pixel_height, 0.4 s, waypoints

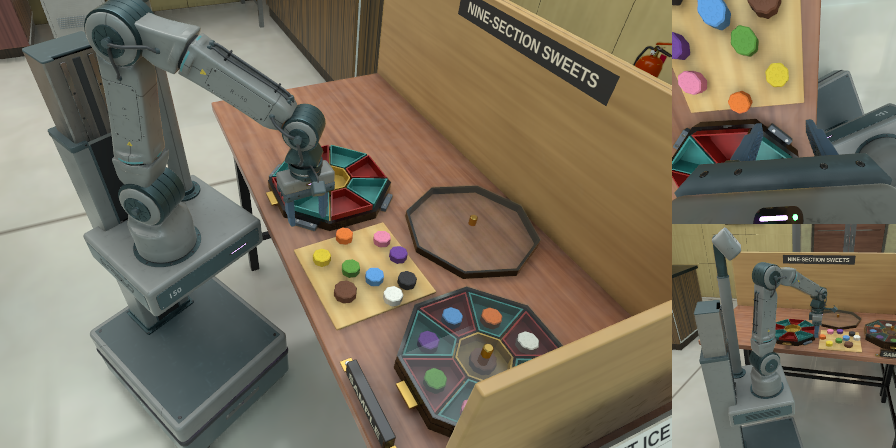R -44 705 766, 1 100 1, -91 1 -41, 61. Base. Camera 790, 2 69 72, 100 -3 0

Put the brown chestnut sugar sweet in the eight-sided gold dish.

R342270066499498501500 B500500500
